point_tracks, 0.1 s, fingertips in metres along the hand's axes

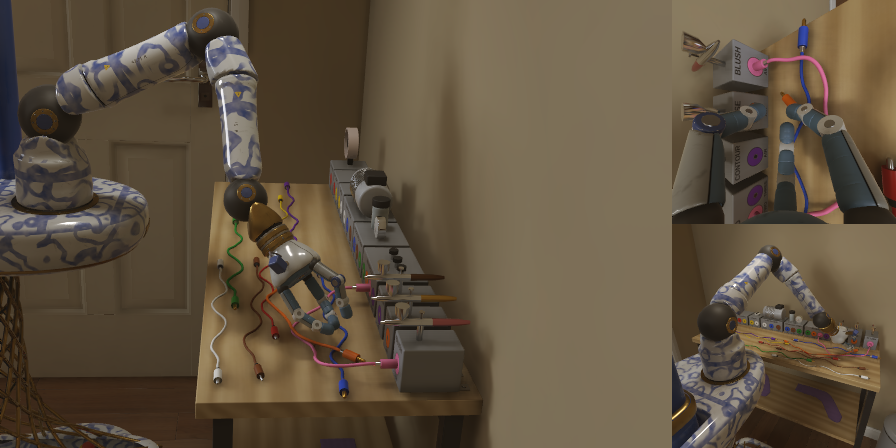R -5 158 1302, 59 79 -16, -58 55 60, 22, tips 0 -32 146, 17 2 149, -5 7 146. Base. Camera 660, 6 -93 -35
0: (289.6, 261.0, 1.321)
1: (339.6, 313.5, 1.289)
2: (324.8, 325.8, 1.314)
3 thumb: (0.000, -0.032, 0.146)
4 index: (0.017, 0.002, 0.149)
5 middle: (-0.005, 0.007, 0.146)
base: (0.000, 0.000, 0.000)

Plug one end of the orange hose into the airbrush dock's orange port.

0: (285.3, 259.2, 1.324)
1: (335.4, 311.3, 1.293)
2: (320.5, 323.8, 1.318)
4 index: (0.012, 0.006, 0.146)
5 middle: (-0.012, 0.007, 0.146)
